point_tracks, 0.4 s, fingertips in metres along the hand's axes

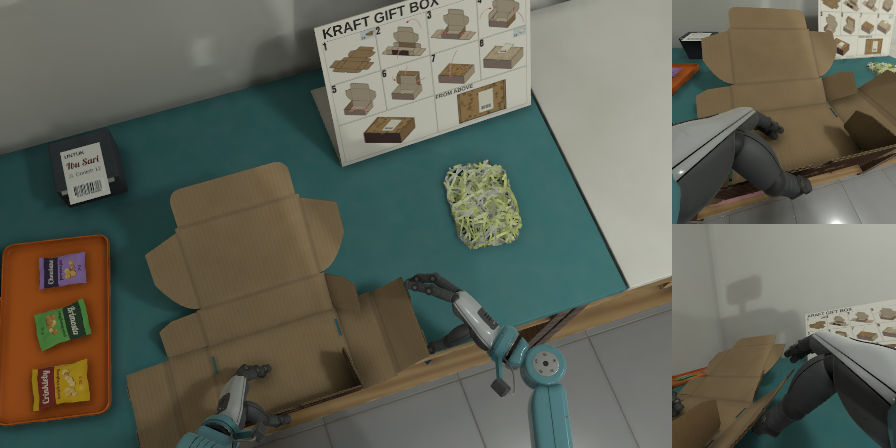R 140 160 1273, -89 12 44, -18 -98 -9, 96, tips 15 -8 123, 21 106 124, 4 106 125. L -106 304 1281, 64 21 73, 38 74 -55, 85, tips 19 -6 124, 21 -106 124, 4 -106 125. Base. Camera 1338, 0 -38 -93
0: (484.3, 311.1, 1.221)
1: (421.9, 348.5, 1.279)
2: (410.4, 283.4, 1.268)
3 thumb: (0.015, -0.008, 0.123)
4 index: (0.021, 0.106, 0.124)
5 middle: (0.004, 0.106, 0.125)
10: (221.4, 395.2, 1.193)
11: (284.2, 425.0, 1.252)
12: (263.8, 372.4, 1.310)
13 thumb: (0.019, -0.006, 0.124)
14 index: (0.021, -0.106, 0.124)
15 middle: (0.004, -0.106, 0.125)
base: (0.000, 0.000, 0.000)

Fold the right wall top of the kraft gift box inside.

0: (451.0, 273.4, 1.231)
1: (394.4, 324.0, 1.269)
2: (377.6, 258.8, 1.287)
3 thumb: (0.016, -0.007, 0.123)
10: (222.3, 396.0, 1.201)
11: (284.9, 426.9, 1.257)
12: (265.2, 375.7, 1.317)
13 thumb: (0.019, -0.008, 0.124)
15 middle: (0.000, -0.105, 0.126)
